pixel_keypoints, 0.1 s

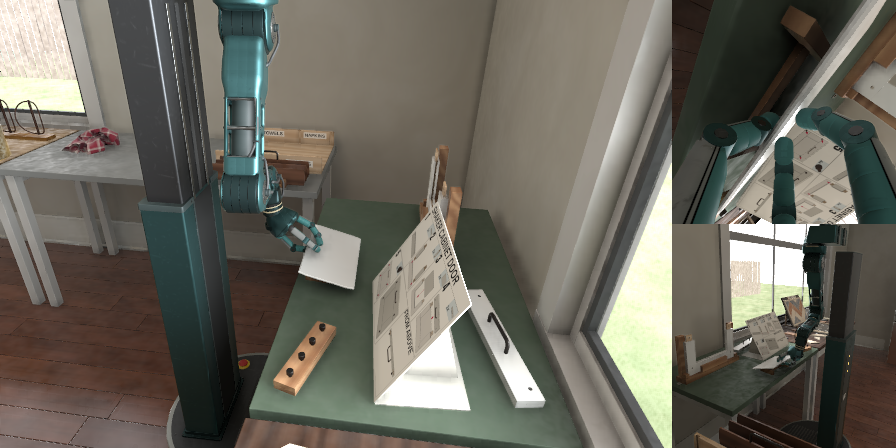R -63 66 1257, 75 62 22, 64 -64 -42, 19, tips 0 -13 154, 18 11 155, -16 9 153. Base. Camera 712, 2 -88 -47

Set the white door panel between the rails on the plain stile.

R446488494476531492481525498t500504499i497496499m503499499 B500500500
